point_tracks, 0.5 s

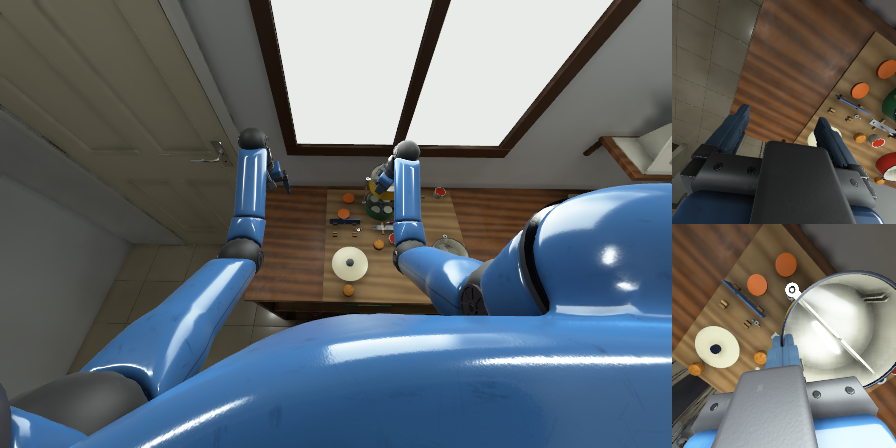R 173 -135 885, -19 36 91, 60 -69 40, 4. L -226 -115 809, 0 49 87, 97 -22 13, 94. Base. Camera 933, 0 -49 -87
0: (391.4, 171.6, 0.776)
1: (377.1, 190.8, 0.881)
2: (380.2, 187.0, 0.890)
10: (263.3, 167.6, 0.704)
11: (288.2, 188.0, 0.816)
12: (256.6, 194.4, 0.801)
base: (0.000, 0.000, 0.000)

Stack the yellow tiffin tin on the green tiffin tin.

0: (390.3, 174.9, 0.789)
1: (376.6, 193.0, 0.895)
2: (379.3, 189.9, 0.903)
10: (263.2, 167.7, 0.704)
11: (288.2, 188.0, 0.815)
12: (256.5, 194.5, 0.801)
